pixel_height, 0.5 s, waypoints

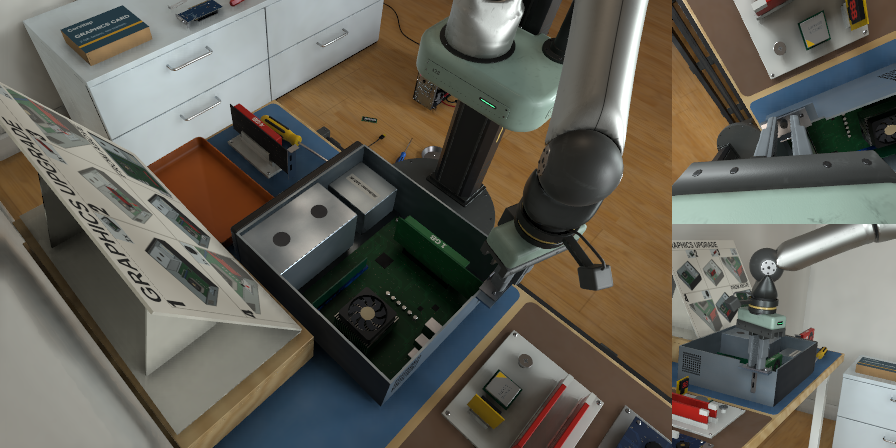R 265 587 342, 0 100 0, -90 0 -43, 16. Camera 693, 4 81 59, 100 -5 0

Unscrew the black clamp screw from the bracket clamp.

R507277106500475500484
